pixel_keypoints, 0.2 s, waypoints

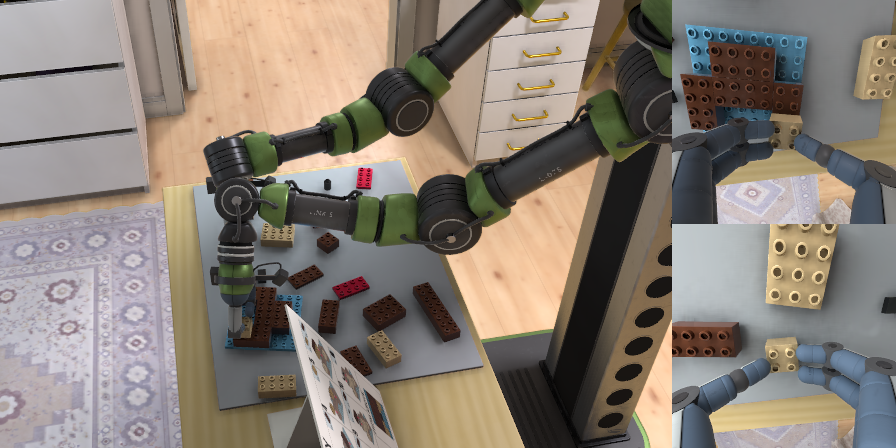R -200 9 1704, 0 74 68, 15 67 -73, 24, tips 0 -21 129, 12 19 130, -12 20 131. L -164 172 1486, 0 73 68, -6 68 -73, 18, tips 0 18 130, 12 -17 130, -12 -17 131. Base. Camera 1200, 0 -73 -68

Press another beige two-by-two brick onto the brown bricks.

R395439501399494502400520500t500501500i500500500m500500500 L400579503405657506407642499t500487492i500508497m500511494
